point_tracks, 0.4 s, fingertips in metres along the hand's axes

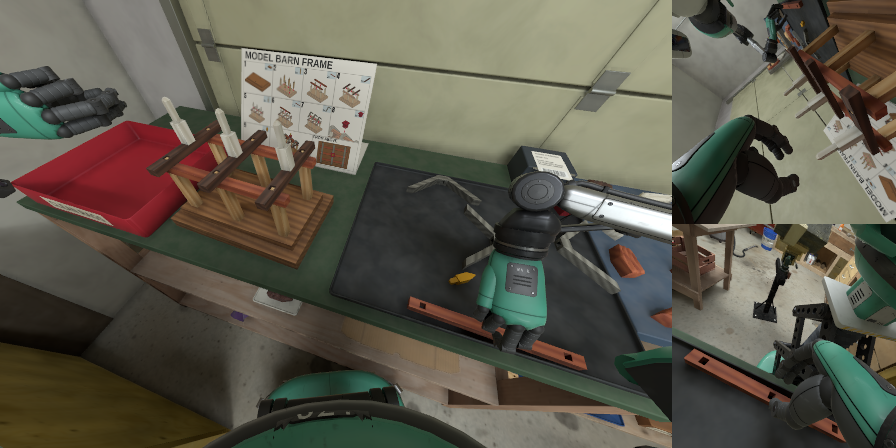R 276 165 370, 19 67 72, -34 73 -59, 26, tips 15 26 124, 24 67 125, 6 67 125, -10 40 66, -21 39 60. L -361 -195 346, 42 -70 58, -91 -34 25, 27, tips 15 -26 125, 24 -68 126, 6 -68 125, -10 -40 67, -22 -39 59. Base. Camera 449, 1 -63 -78
0: (535.3, 289.7, 0.284)
1: (500.8, 309.2, 0.384)
2: (503.7, 337.2, 0.356)
3 thumb: (0.015, 0.026, 0.124)
4 index: (0.024, 0.067, 0.125)
5 middle: (0.006, 0.067, 0.125)
6 ring: (-0.010, 0.040, 0.066)
7 little: (-0.021, 0.039, 0.060)
10: (2.1, 132.8, 0.277)
11: (92.2, 93.8, 0.352)
12: (111.6, 99.9, 0.341)
13 thumb: (0.015, -0.026, 0.125)
14 index: (0.024, -0.068, 0.126)
15 middle: (0.006, -0.068, 0.125)
16 ring: (-0.010, -0.040, 0.067)
17 little: (-0.022, -0.039, 0.059)
base: (0.000, 0.000, 0.000)

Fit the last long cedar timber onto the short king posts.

0: (522.9, 295.5, 0.302)
1: (492.5, 311.2, 0.404)
2: (494.7, 341.7, 0.373)
3 thumb: (0.015, 0.023, 0.124)
4 index: (0.024, 0.071, 0.125)
5 middle: (0.006, 0.071, 0.125)
10: (2.3, 132.8, 0.277)
11: (92.2, 93.8, 0.353)
12: (111.8, 100.0, 0.341)
14 index: (0.023, -0.068, 0.126)
17 little: (-0.021, -0.039, 0.059)
